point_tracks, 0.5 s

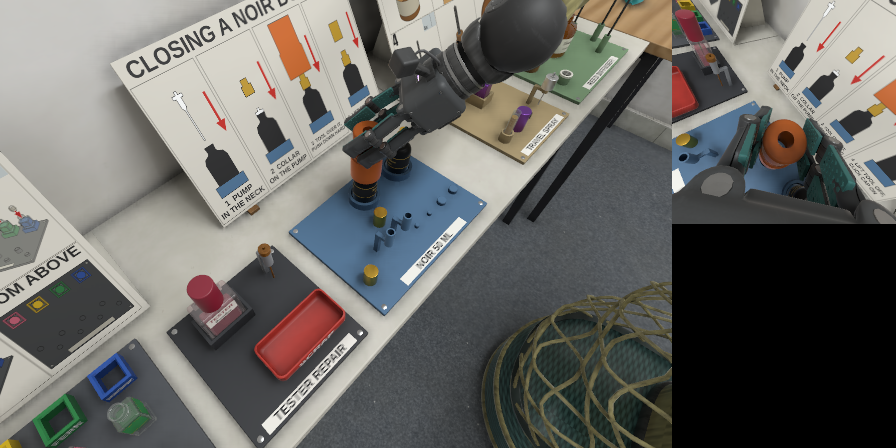R 41 -125 547, -69 37 62, 5 -83 55, 43. Base. Camera 524, -2 -56 -83
0: (432.4, 89.2, 0.473)
1: (362.5, 153.2, 0.530)
2: (363.0, 123.2, 0.565)
base: (0.000, 0.000, 0.000)

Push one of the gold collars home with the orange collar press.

0: (426.5, 114.2, 0.506)
1: (361.4, 169.6, 0.566)
2: (361.9, 144.7, 0.595)
